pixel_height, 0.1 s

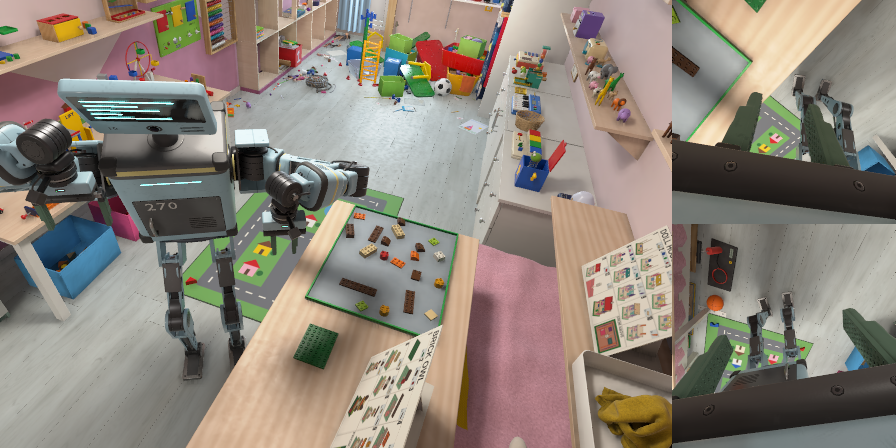R -540 656 718, 0 100 0, -98 0 -21, 110. L -82 809 821, 0 100 1, -98 0 -17, 43. Base. Camera 1081, 5 65 76, 100 -8 0

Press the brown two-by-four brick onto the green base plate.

R079221425 L300249251500502500500 B500500500
